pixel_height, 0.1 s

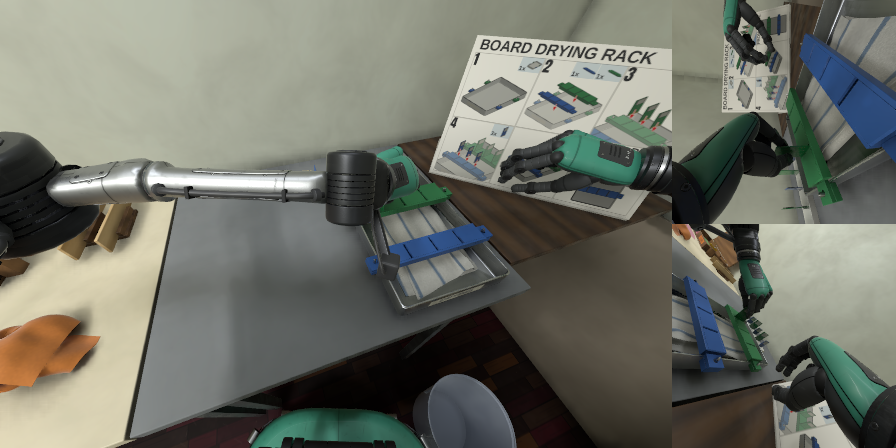R 326 265 329, -38 79 48, -77 -56 31, 20, tips 15 29 124, 23 64 125, 6 64 125, -10 40 66, -21 39 59. L 83 289 332, -16 73 66, -93 12 -35, 0, tips 14 -42 124, 17 -54 126, 6 -45 63, -10 -43 56, -22 -42 50. Base. Head 1 32. Camera 370, -1 76 65, 100 1 0

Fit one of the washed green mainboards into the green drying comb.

R512180106500500500501t500500500i500500500m500500500r500500499l500500499 L379190081500500500500t500502500i499499500m500500500r500500500l500500500 B500500500
